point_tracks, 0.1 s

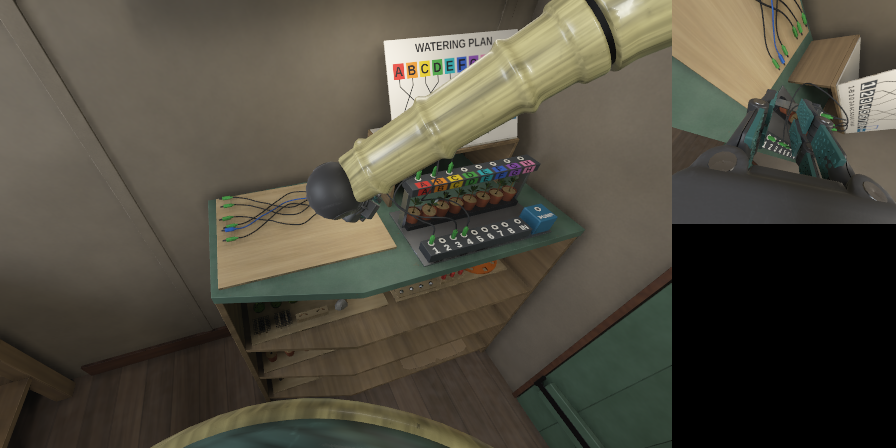R 66 -47 680, 30 1 95, 54 -82 -16, 29. Base. Camera 1519, 0 -72 -70
0: (351.2, 197.0, 0.565)
1: (358.3, 211.0, 0.684)
2: (370.4, 192.9, 0.676)
base: (0.000, 0.000, 0.000)

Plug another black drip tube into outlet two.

0: (342.8, 188.6, 0.601)
1: (348.8, 208.9, 0.717)
2: (359.3, 188.7, 0.715)
